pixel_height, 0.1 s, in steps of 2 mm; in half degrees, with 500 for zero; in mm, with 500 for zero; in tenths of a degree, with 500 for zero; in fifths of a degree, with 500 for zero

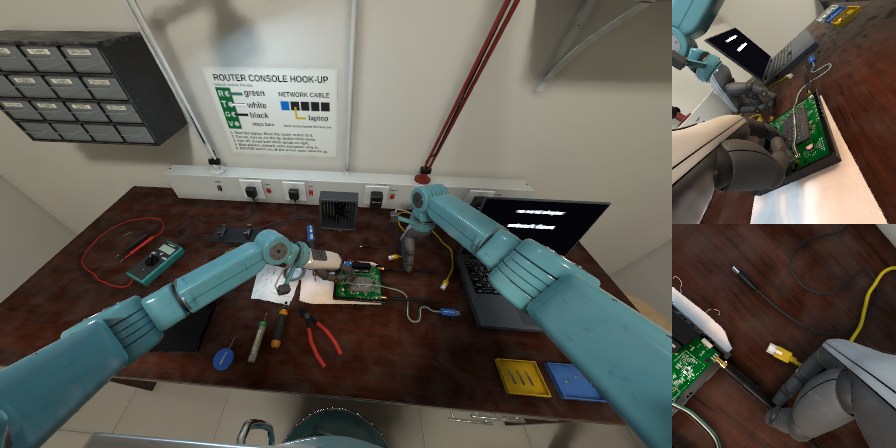R 214 573 363, -6 69 -72, 6 72 69, 0, tips 15 38 124, 16 57 126, 7 45 63. L -10 578 328, 15 99 4, -95 15 -26, 0, tips 33 -78 95, 29 -110 121, 5 -40 64. Base. Head 3 47. Camera 1342, 0 73 69, 100 0 0

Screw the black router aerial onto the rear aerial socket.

R407267385513500499500t501497500i501501500m500500500 L331278381500500501500t501500500i500501500m500500500 B500500500 E499500
